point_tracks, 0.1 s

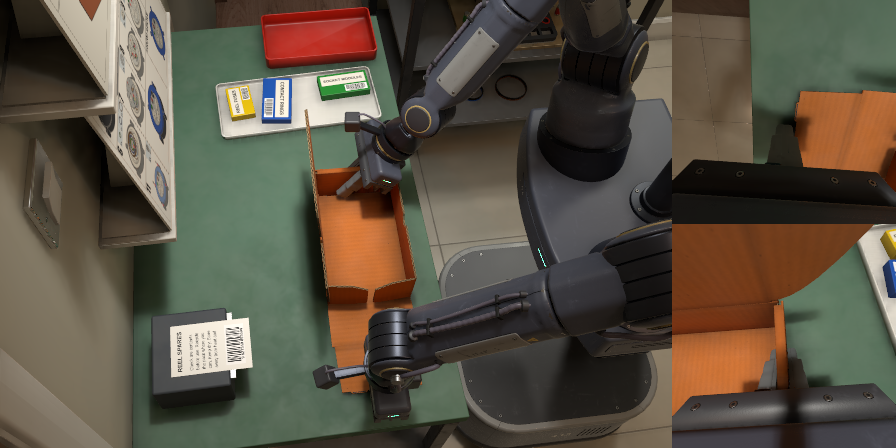R 15 -66 1209, -57 48 67, -12 -86 50, 9. L 66 256 1031, -3 50 87, -11 -86 49, 0. Base. Camera 1035, 3 -50 -87
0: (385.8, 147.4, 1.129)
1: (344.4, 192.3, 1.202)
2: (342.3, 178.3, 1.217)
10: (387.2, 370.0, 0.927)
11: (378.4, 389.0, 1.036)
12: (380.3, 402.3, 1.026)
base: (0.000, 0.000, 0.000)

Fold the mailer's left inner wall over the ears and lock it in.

0: (385.5, 151.5, 1.137)
1: (342.9, 194.3, 1.211)
2: (341.0, 181.6, 1.224)
10: (385.7, 366.8, 0.936)
11: (377.1, 386.0, 1.044)
12: (379.0, 399.1, 1.035)
